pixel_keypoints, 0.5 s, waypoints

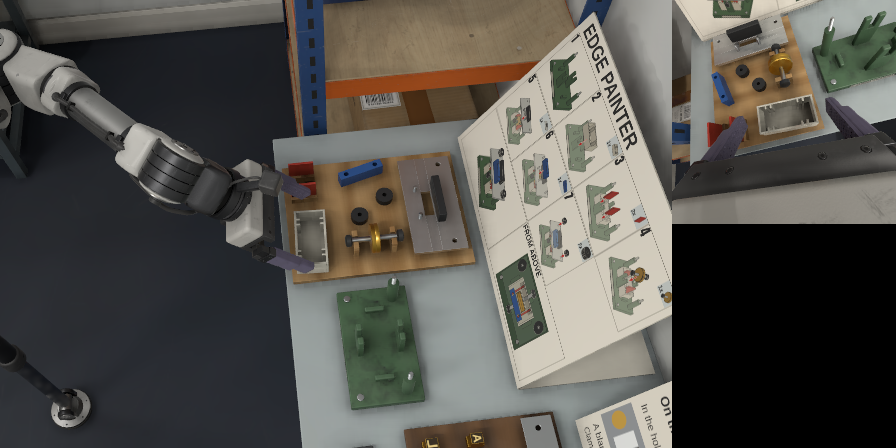R -49 5 1091, 69 32 65, 6 87 -49, 110. Base. Camera 1017, -1 -49 -87

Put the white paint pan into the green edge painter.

R411479526471462524476578525 B500500500
